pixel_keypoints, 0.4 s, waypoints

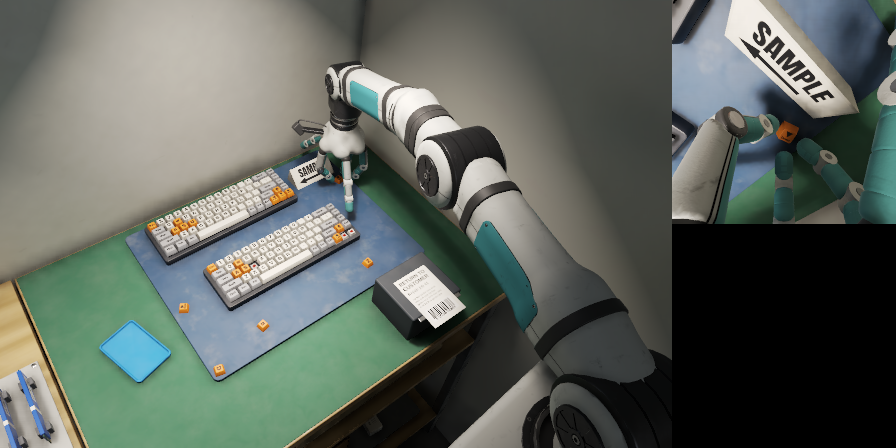R 8 -114 1243, -5 66 75, 89 -32 34, 26, tips 0 -21 147, 113 -37 129, 12 17 147, -12 17 147, -112 -36 130. Base. Camera 895, 5 -65 -75

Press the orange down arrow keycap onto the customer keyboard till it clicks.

R506369506495433507510426505t500502500i500501500m499499500r501498500l500500500 B500500500
